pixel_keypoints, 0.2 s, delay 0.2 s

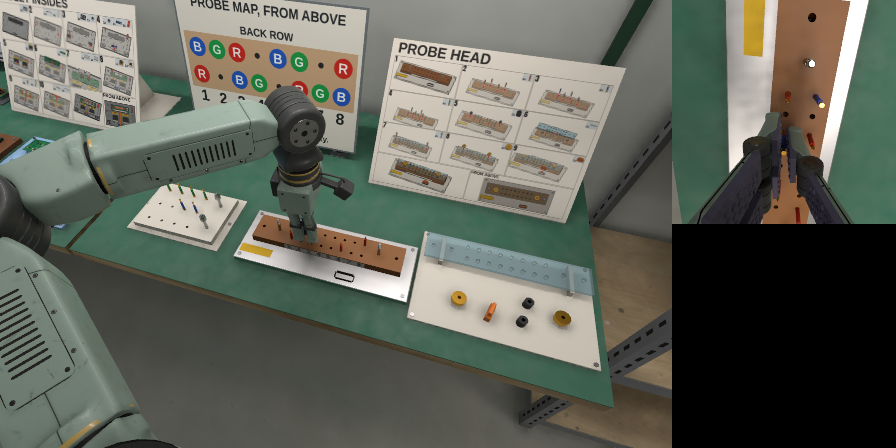R -55 14 710, 1 64 77, 21 -76 62, 4. Base. Camera 621, -1 -63 -77

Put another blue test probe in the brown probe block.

R465447510467526503472502515 B500500500
